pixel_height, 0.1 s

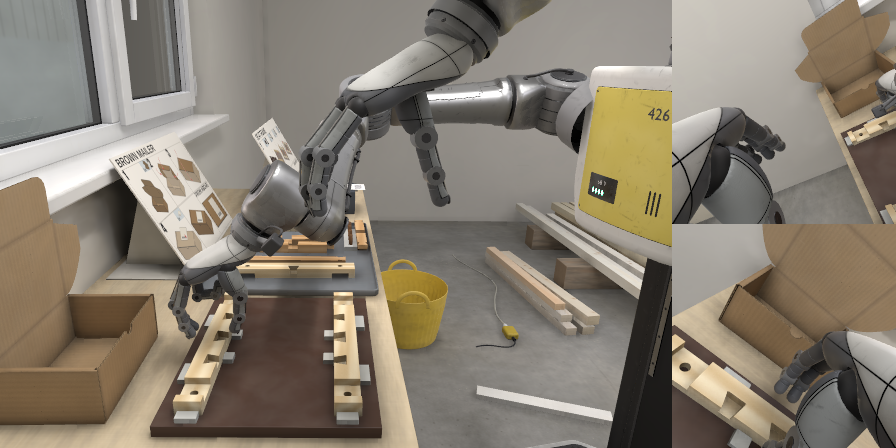R -184 379 668, 0 100 3, -100 0 -2, 47, tips 13 19 134, 26 82 136, 7 82 135, -11 43 71. L 41 118 460, 0 100 0, 98 0 22, 104, tips 9 10 133, 25 -112 135, 6 -113 135, -11 -113 131. Base. Camera 448, 0 31 95, 100 -1 0

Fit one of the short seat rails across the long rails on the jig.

R219303092499487501496t500501500i500498500m500498500r500501500 L377193330500500500500 B500500500
